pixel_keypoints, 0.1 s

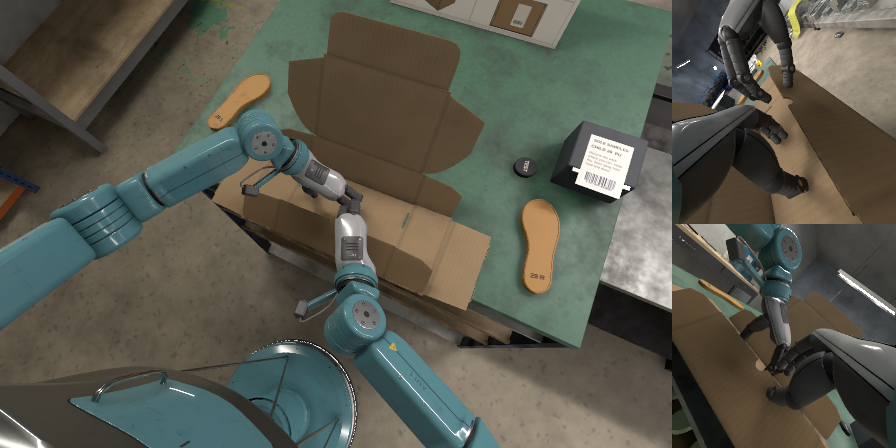R 27 8 673, 9 -15 98, -1 -99 -15, 30, tips 16 26 124, 21 71 125, 4 70 125. L -8 -50 751, 13 25 96, -92 -32 21, 66, tips 14 -6 124, 20 -86 126, 4 -87 125. Base. Camera 707, -8 -33 -94

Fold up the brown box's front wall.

R513515514517513509516487514t500507499i500500500m500500500 L485435515477458512512476513t501499500i501499500m500499500 B500500500
